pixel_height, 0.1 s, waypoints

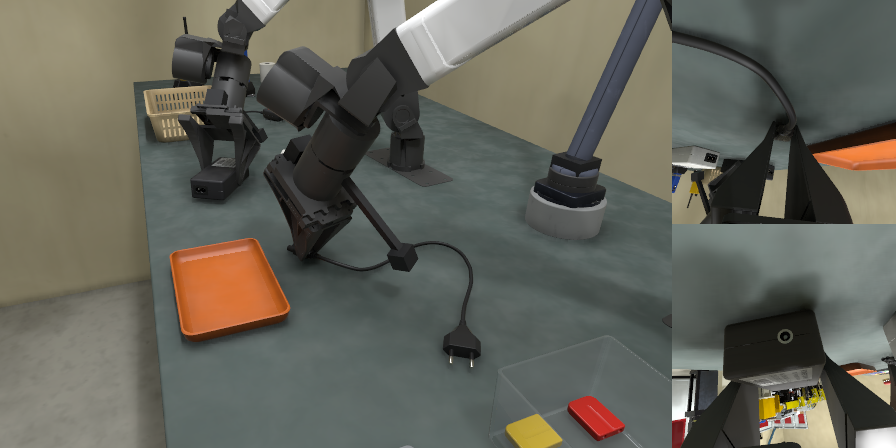R -189 313 769, -13 75 -65, 98 1 -18, 55. L -34 315 532, -40 82 42, -73 -1 -68, 16. Camera 329, 0 46 89, 100 0 0

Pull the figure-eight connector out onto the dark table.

R223176016500499499490 L308250014500500499490
